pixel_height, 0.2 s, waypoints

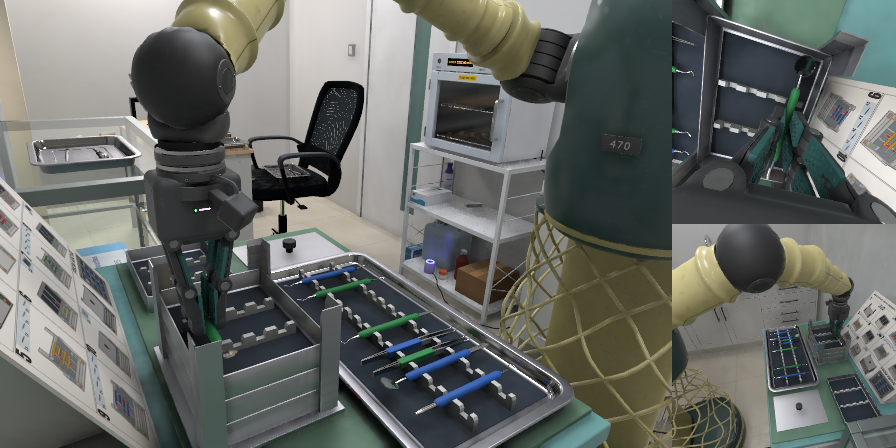R -133 257 424, 0 100 -1, -86 0 -52, 9. Camera 375, 1 35 94, 100 -3 0

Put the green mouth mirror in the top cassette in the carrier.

R202316105500499501497
